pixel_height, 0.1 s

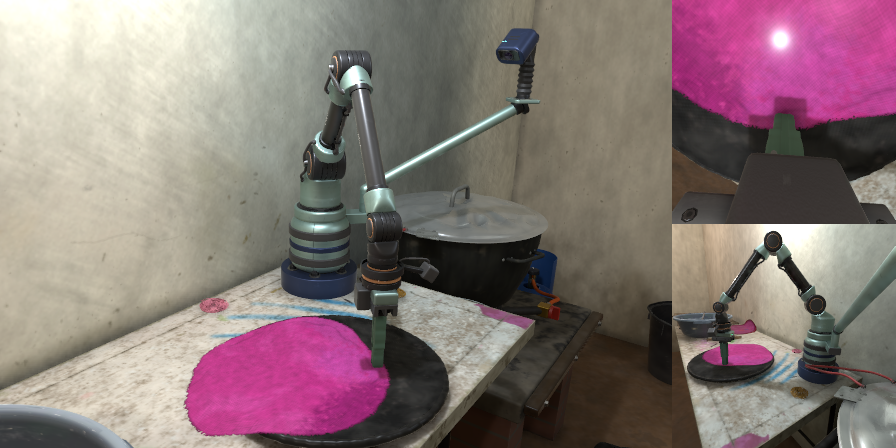R 82 520 869, 0 100 0, -14 0 99, 0. Camera 558, 1 31 95, 100 -2 0

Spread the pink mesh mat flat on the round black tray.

R398357036500500500500
